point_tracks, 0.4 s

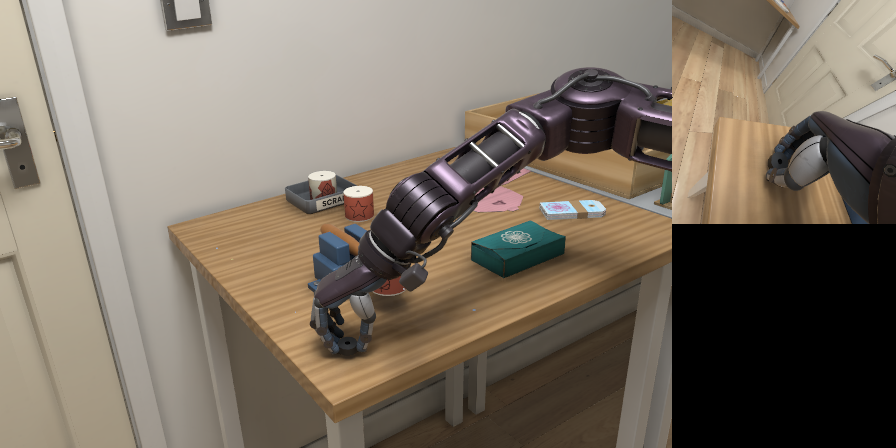R 10 148 778, 7 91 41, -99 1 15, 20, tips 13 19 105, 18 51 106, 3 51 105, -11 49 103, -24 48 92. Base. Camera 476, -7 -91 -41
0: (336.8, 256.4, 0.729)
1: (359.2, 342.2, 0.775)
2: (327.3, 341.6, 0.781)
3: (0.013, 0.019, 0.105)
4: (0.018, 0.051, 0.106)
5: (0.003, 0.051, 0.105)
6: (-0.011, 0.049, 0.103)
7: (-0.024, 0.048, 0.092)
base: (0.000, 0.000, 0.000)

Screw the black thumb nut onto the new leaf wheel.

0: (334.0, 188.5, 0.698)
1: (350.1, 282.0, 0.746)
2: (331.6, 282.2, 0.749)
3: (0.014, 0.032, 0.102)
4: (0.018, 0.047, 0.103)
5: (0.003, 0.047, 0.104)
6: (-0.011, 0.045, 0.102)
7: (-0.024, 0.047, 0.092)
